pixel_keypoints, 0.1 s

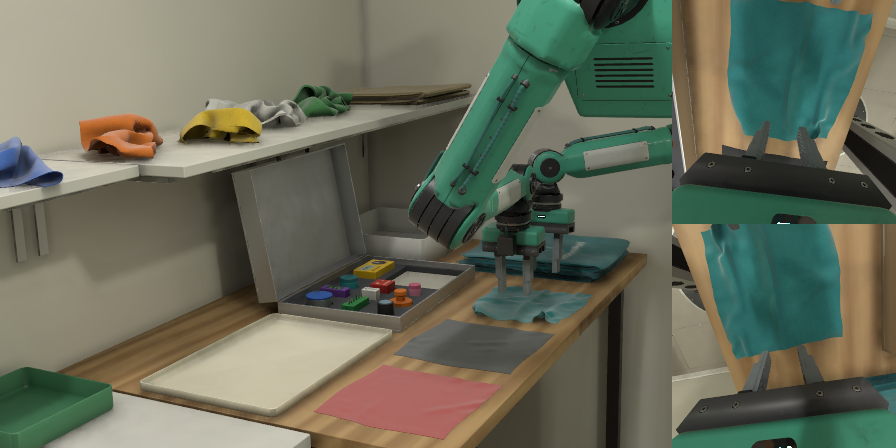R 435 87 1975, 1 99 14, -85 -7 52, 40. L 347 121 1838, 7 96 27, 85 8 -51, 40. Base. Camera 585, -4 -98 -21

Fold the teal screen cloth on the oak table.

R707476500 L675503500 B500500500
